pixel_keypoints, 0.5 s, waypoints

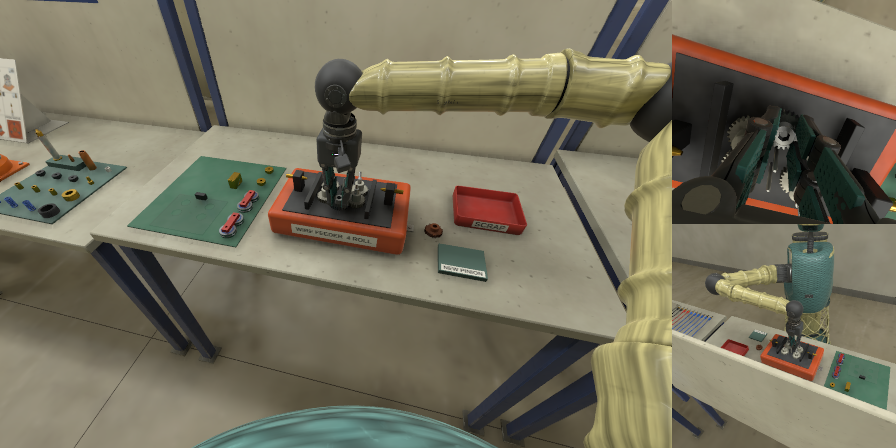R 7 -68 672, 0 72 70, -97 -16 16, 19. Base. Head -7 44. Camera 530, 0 -72 -70

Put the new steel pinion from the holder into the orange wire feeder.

R503384503509456504496454502 B500500500
